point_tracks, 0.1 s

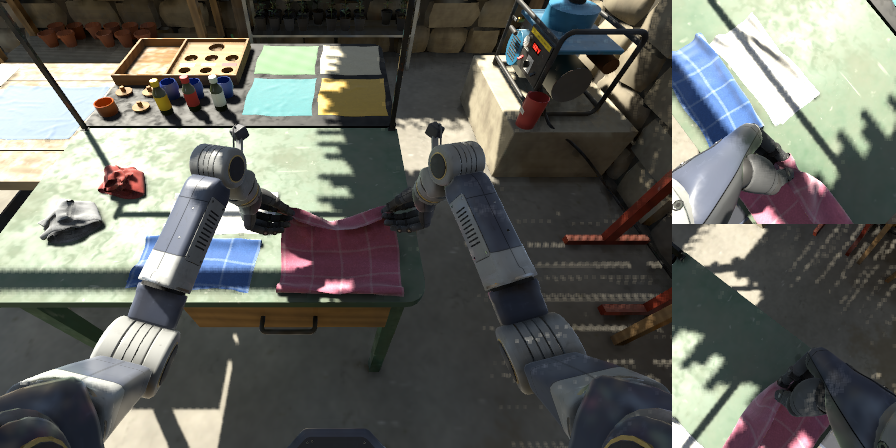R 117 -29 751, -74 25 62, 67 27 69, 0, tips 16 45 124, 21 54 127, 3 43 123, -13 47 122, -28 49 109. L -111 -25 749, 75 25 62, 67 -28 -69, 0, tips 15 -41 124, 22 -51 126, 4 -44 124, -12 -47 121, -28 -49 109. Base. Head 0 52. Camera 1494, 0 -61 -79
0: (435.9, 193.7, 0.677)
1: (384.0, 208.6, 0.744)
2: (389.0, 211.3, 0.758)
3: (0.016, 0.045, 0.124)
4: (0.021, 0.054, 0.127)
5: (0.003, 0.043, 0.123)
6: (-0.013, 0.047, 0.122)
7: (-0.028, 0.049, 0.109)
10: (236.5, 196.2, 0.675)
11: (288.5, 210.7, 0.742)
12: (283.5, 213.4, 0.756)
13: (0.015, -0.041, 0.124)
14: (0.022, -0.051, 0.126)
15: (0.004, -0.044, 0.124)
16: (-0.012, -0.047, 0.121)
17: (-0.028, -0.049, 0.109)
base: (0.000, 0.000, 0.000)
head: (0.000, 0.907)

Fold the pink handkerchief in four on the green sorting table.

0: (434.7, 192.5, 0.685)
1: (383.5, 207.6, 0.753)
2: (388.4, 210.4, 0.766)
3: (0.019, 0.076, 0.106)
4: (0.019, 0.030, 0.116)
5: (0.005, 0.036, 0.119)
7: (-0.027, 0.050, 0.110)
10: (237.8, 194.7, 0.684)
11: (289.0, 209.6, 0.751)
12: (284.0, 212.4, 0.764)
13: (0.020, -0.076, 0.105)
14: (0.018, -0.028, 0.114)
15: (0.005, -0.039, 0.120)
16: (-0.012, -0.046, 0.121)
